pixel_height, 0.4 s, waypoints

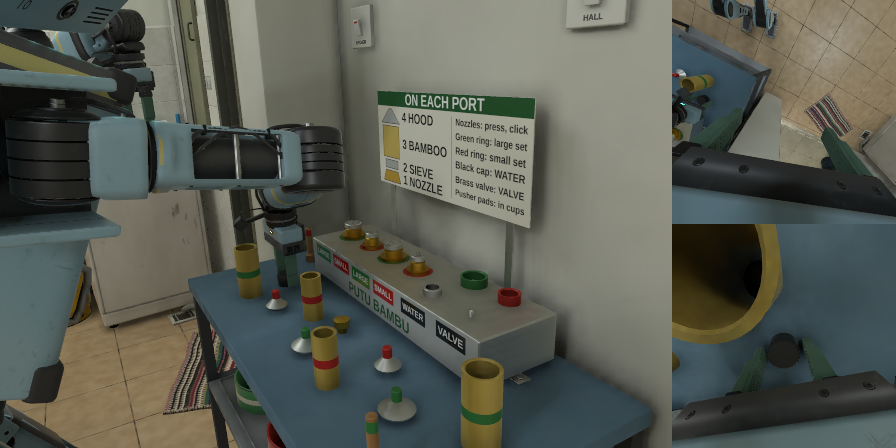R -136 446 1054, 0 100 0, -46 0 89, 50. L -450 117 1199, 0 100 1, -66 -1 75, 110. Base. Camera 463, -2 30 95, 100 7 0

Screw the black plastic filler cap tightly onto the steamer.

R286275017499500500450 L139124346499500500500 B500500500
